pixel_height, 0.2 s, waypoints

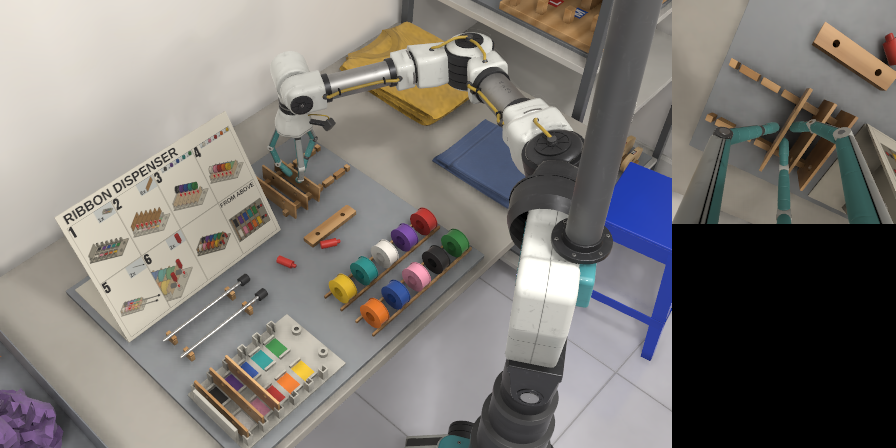R -98 1398 1394, 0 100 0, -70 0 -72, 19, tips 0 -15 201, 14 8 200, -14 8 199. Base. Camera 1449, 0 75 66, 100 0 0

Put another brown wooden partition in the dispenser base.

R296172050500500500492t500511499i500500500m500500500 B500500500
